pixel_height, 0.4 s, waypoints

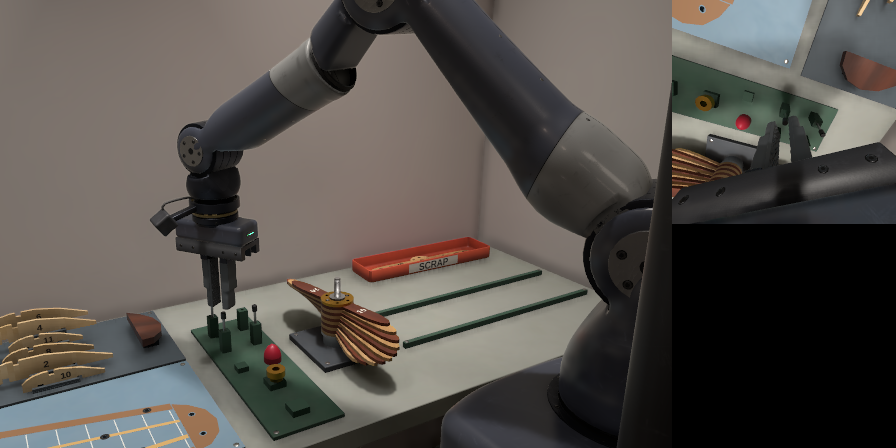R -168 383 852, 1 100 0, -90 0 43, 15. Base. Camera 476, 0 30 95, 100 0 0

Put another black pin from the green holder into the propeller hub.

R220308077499499501500 B500500500
